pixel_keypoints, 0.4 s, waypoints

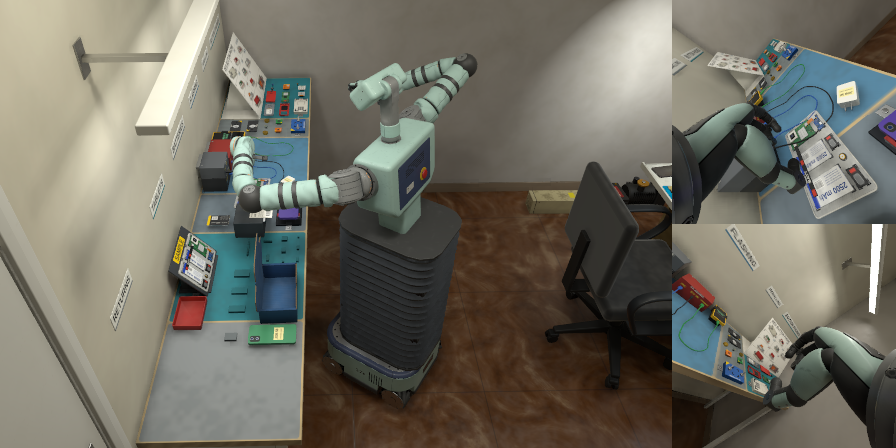R 80 -543 2390, -44 39 81, -78 -62 -13, 21, tips 14 16 90, 14 63 91, 6 37 63. L -329 -210 2212, 0 74 67, 6 67 -74, 30, tips 13 -10 91, 13 -68 92, 6 -37 62. Base. Camera 1450, 0 -75 -66

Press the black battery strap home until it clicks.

done
